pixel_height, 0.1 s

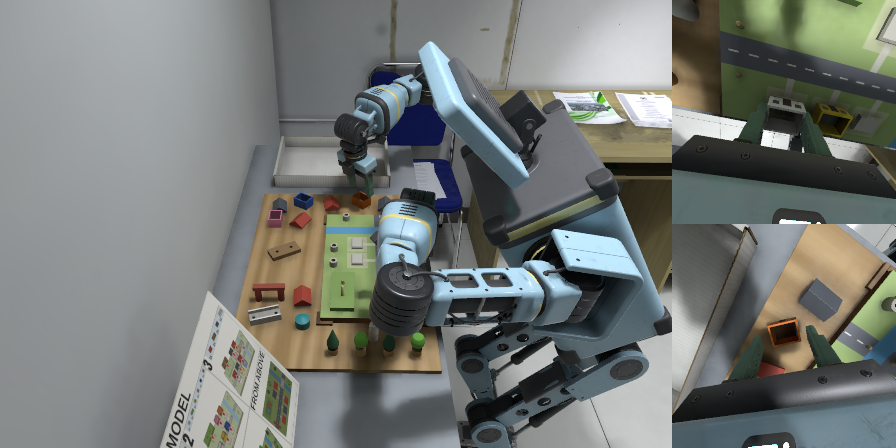R 65 880 1349, 15 98 14, 68 0 -73, 60. L 165 885 964, 0 100 0, 3 0 100, 45. Base. Camera 952, -1 60 80, 100 1 0

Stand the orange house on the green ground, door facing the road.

R360186073500500500500 L409278064500500500495 B500500500
